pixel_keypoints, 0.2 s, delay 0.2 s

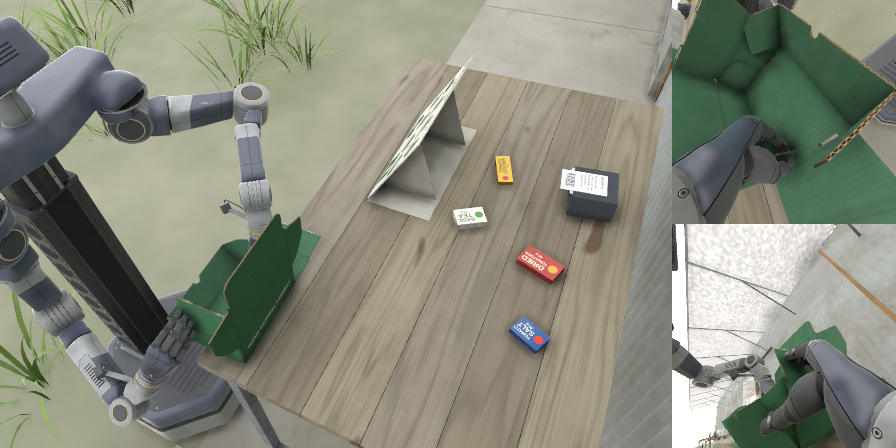R -368 225 1194, 43 -78 45, 35 -32 -88, 96, tips 15 -10 124, 21 102 125, 4 104 125, -12 104 122, -28 101 104. L -165 126 1324, 35 46 82, 32 -88 36, 19, tips 18 -43 123, 19 -55 122, 3 -98 123, -12 -107 122, -28 -105 102. Base. Camera 1922, -9 -64 -76

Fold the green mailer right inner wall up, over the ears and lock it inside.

R313710497342645481345638518t501536503i500481503m501488500r500493500l500496502 L416548507439567507436579511t501480490i501511496m502490501r500500500l500500500 B500500500
